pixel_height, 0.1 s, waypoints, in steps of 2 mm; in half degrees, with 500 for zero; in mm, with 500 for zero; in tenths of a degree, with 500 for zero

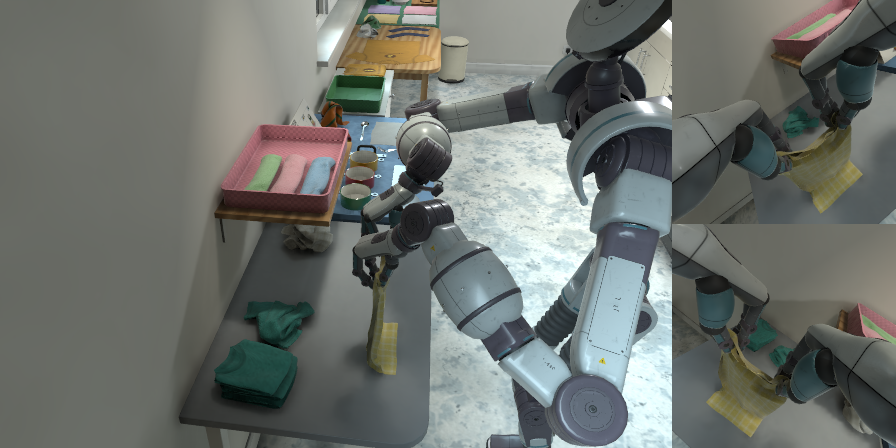R 106 854 1167, 2 99 -12, -100 1 -7, 0, tips 21 46 154, 31 62 155, 6 61 154. L 88 857 1049, 6 99 11, 94 -1 -34, 0, tips 20 -47 154, 31 -64 155, 6 -63 154. Base. Camera 1892, -1 56 83, 100 1 0

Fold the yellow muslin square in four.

R376250513500500498501t504536484i497477490m501492495 L371282511499500498501t505466486i498524489m501510495 B500500500
